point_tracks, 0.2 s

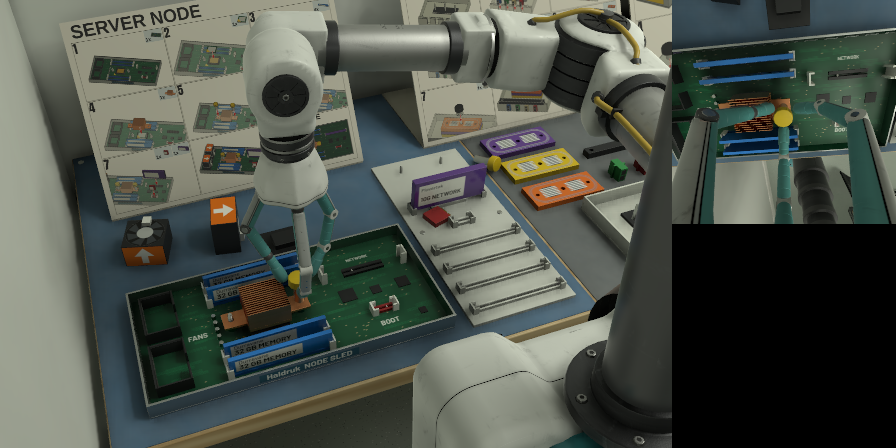R -48 69 927, 2 75 66, 96 16 -21, 29, tips 0 -21 200, 18 10 199, -18 10 200. Camera 1575, -2 -75 -66
0: (291.7, 205.1, 0.848)
1: (279.7, 273.2, 0.932)
2: (315.7, 279.8, 0.922)
3: (0.000, -0.021, 0.200)
4: (0.018, 0.010, 0.199)
5: (-0.018, 0.010, 0.200)

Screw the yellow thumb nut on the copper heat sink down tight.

0: (291.2, 204.9, 0.848)
1: (279.0, 281.2, 0.921)
2: (315.4, 271.4, 0.933)
